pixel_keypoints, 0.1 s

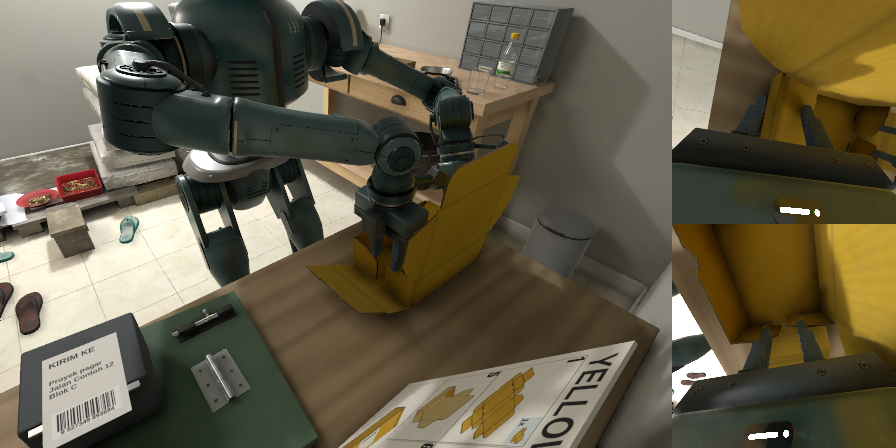R 86 54 601, 5 75 66, 64 49 -59, 36. L 252 -4 699, 14 98 14, -74 20 -65, 50. Base. Camera 1286, 3 -81 -59

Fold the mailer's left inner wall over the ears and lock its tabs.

R553471506536538508562568504 L616418504617511528632499507
